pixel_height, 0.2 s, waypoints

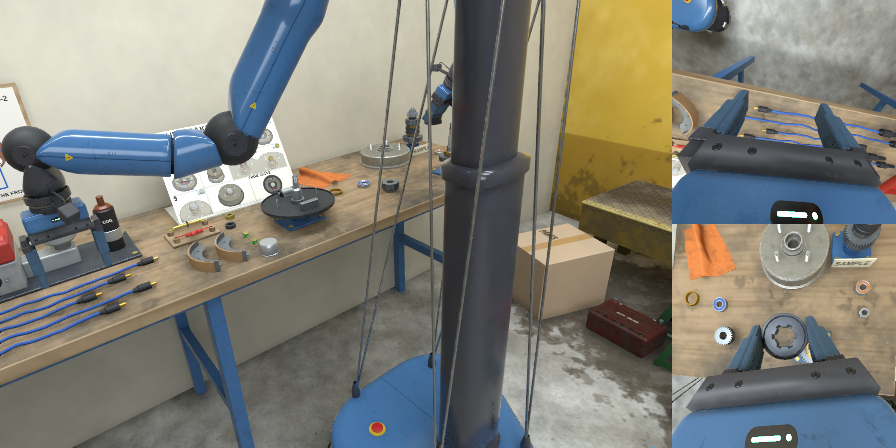R 304 355 1558, -41 82 39, 68 0 73, 59. L -508 388 710, 0 100 0, -79 0 -61, 94. Base. Camera 569, -3 43 90, 100 8 0

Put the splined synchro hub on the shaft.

R445111222500506500490 L074268181 B500500500
